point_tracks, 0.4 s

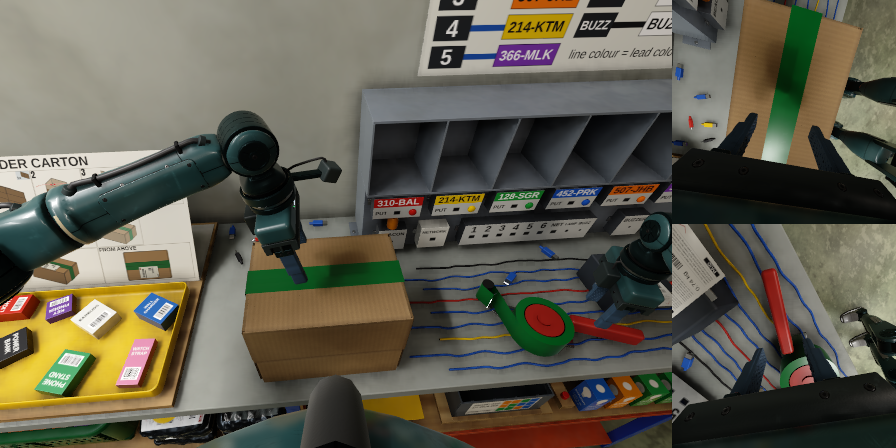R 510 165 644, 0 72 69, -27 67 -69, 52. L -59 51 530, 21 69 69, 8 69 -72, 72. Base. Head 0 44. Camera 656, 0 -72 -70
0: (636.4, 269.2, 0.560)
1: (592.7, 292.8, 0.669)
2: (603.2, 324.1, 0.619)
10: (272.5, 199.0, 0.447)
11: (298.3, 278.1, 0.497)
12: (298.1, 234.3, 0.563)
base: (0.000, 0.000, 0.000)
head: (-0.001, 0.769)

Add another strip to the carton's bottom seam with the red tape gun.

0: (628.9, 276.4, 0.575)
1: (587.2, 298.2, 0.683)
2: (597.1, 329.3, 0.633)
10: (272.6, 199.0, 0.447)
11: (298.3, 278.0, 0.497)
12: (298.2, 234.2, 0.563)
